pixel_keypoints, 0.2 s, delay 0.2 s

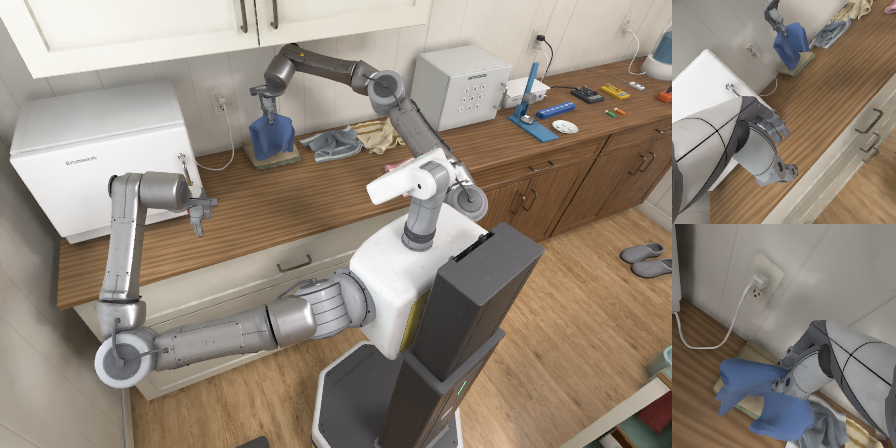R -237 -374 1396, -3 70 71, -43 -65 63, 4, tips 15 33 136, 24 51 135, 7 54 136, -11 51 131. L -347 -2 1030, -2 70 71, 12 71 -70, 46, tips 14 -20 134, 25 -82 135, 7 -81 135, -11 -82 131. Base. Camera 1375, 3 -71 -71

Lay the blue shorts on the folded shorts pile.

R429294498433343499432342494t502518495i498494497m499494497r500500500 L356445500t500501499m500500500r500501500
